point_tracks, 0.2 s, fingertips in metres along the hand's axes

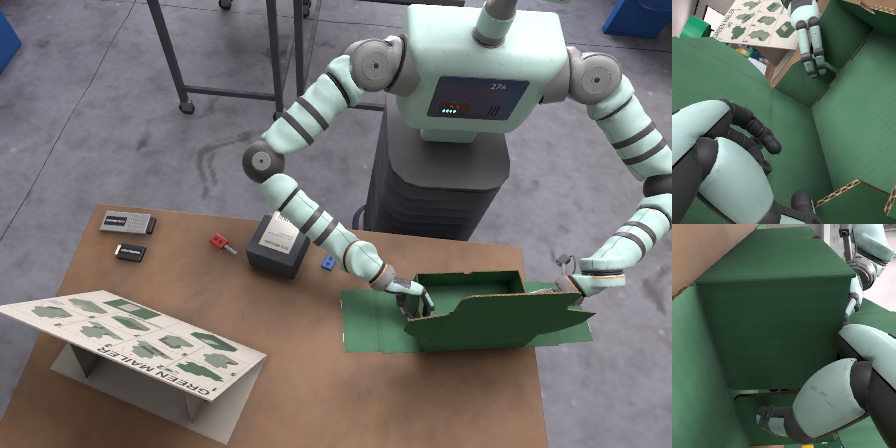R 185 212 1037, 26 92 29, 95 -19 -23, 15, tips 13 25 104, 17 52 105, 4 54 105. L 391 212 993, -27 71 65, 92 0 38, 25, tips 16 -14 90, 13 -65 92, 5 -37 62. Base. Camera 1023, 4 -51 -86
0: (405.0, 269.2, 1.001)
1: (408.7, 317.1, 1.041)
2: (423.9, 314.9, 1.032)
3 thumb: (0.013, 0.025, 0.104)
4 index: (0.017, 0.052, 0.105)
5 middle: (0.004, 0.054, 0.105)
10: (545.2, 285.8, 0.915)
11: (521.8, 319.1, 1.002)
12: (505.9, 320.8, 0.985)
13 thumb: (0.016, -0.014, 0.090)
14 index: (0.013, -0.065, 0.092)
15 middle: (0.005, -0.037, 0.062)
base: (0.000, 0.000, 0.000)

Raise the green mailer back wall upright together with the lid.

0: (404.9, 267.9, 1.003)
1: (408.8, 316.3, 1.040)
2: (424.0, 314.0, 1.032)
3 thumb: (0.013, 0.026, 0.105)
5 middle: (0.004, 0.053, 0.105)
10: (544.8, 287.3, 0.918)
11: (521.5, 320.4, 1.005)
12: (505.1, 322.1, 0.987)
13 thumb: (0.015, -0.012, 0.091)
14 index: (0.014, -0.066, 0.092)
